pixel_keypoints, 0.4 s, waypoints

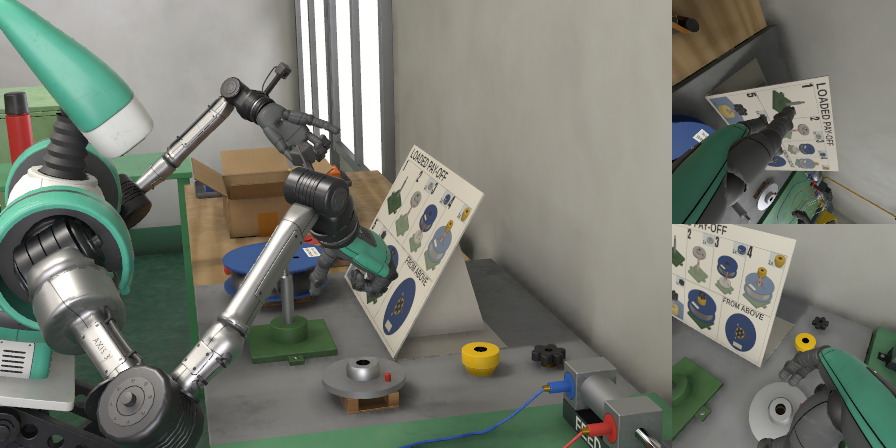R 12 88 1350, -28 71 64, 91 -1 41, 69, tips 15 5 125, 23 89 126, 6 89 125, -10 40 66, -21 39 60. L -44 -185 1831, 44 7 -89, -58 -74 -34, 0, tips 64 -96 80, 23 -80 105, 5 -84 111, -13 -78 106, -31 -68 91. Base. Camera 629, -4 -96 -27

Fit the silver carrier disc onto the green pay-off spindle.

R527511548496636518553621518t500499500i500500500m501500500r499500500l500500499 L456362522475380525478393526t500500500i500500500m500500499r500500501l500500500 B500500500
